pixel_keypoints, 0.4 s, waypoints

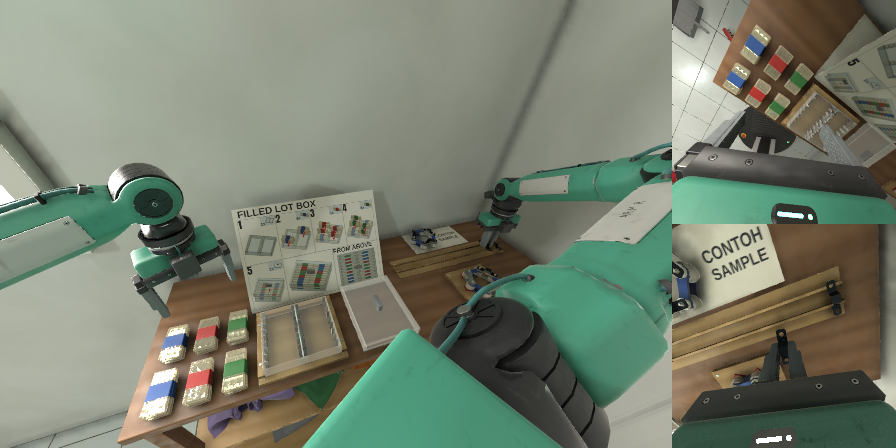R 531 66 789, 1 81 59, 99 -9 11, 13. L -261 128 430, 0 82 58, 73 -40 56, 110. Base. Camera 588, 0 -81 -58

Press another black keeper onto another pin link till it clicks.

R655511386636555400643556392 L338526499397572500325629500 B500500500
